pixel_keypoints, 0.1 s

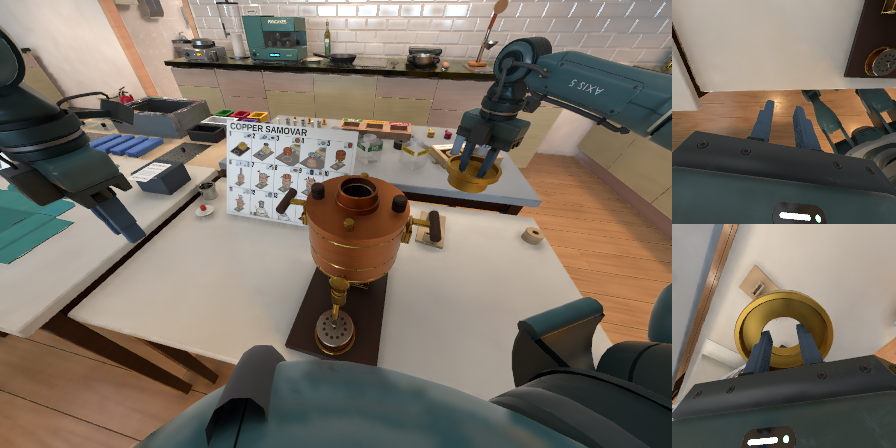R 315 -123 520, 1 73 69, 57 56 -60, 35. L -304 7 323, 0 73 69, 89 31 -33, 28. Base. Head -17 43. Camera 508, 0 -73 -68

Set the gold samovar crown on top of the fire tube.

R645317421609401438635417427 L218387499 B500500500
